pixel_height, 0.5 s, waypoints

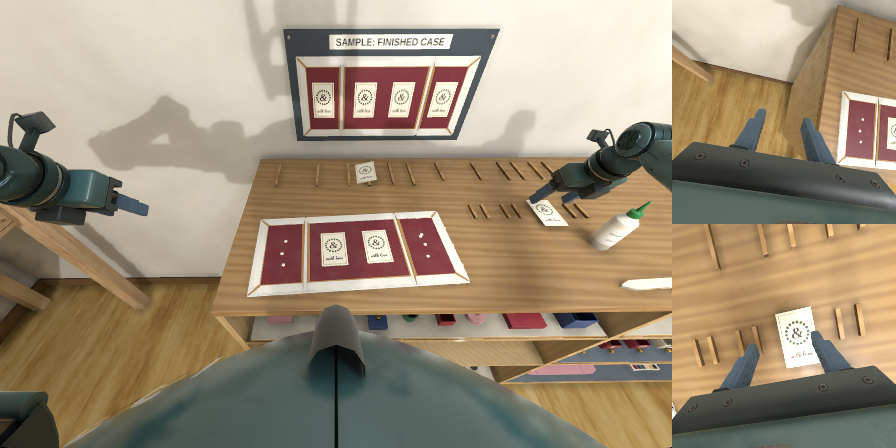R 542 424 469, -1 94 34, 100 1 2, 73. L -375 310 314, -1 86 51, 100 1 1, 50. Base. Head 0 48. Camera 485, 0 74 67, 100 0 0

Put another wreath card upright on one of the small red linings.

R557196060502500500500 L123208175 B500500500 E500500
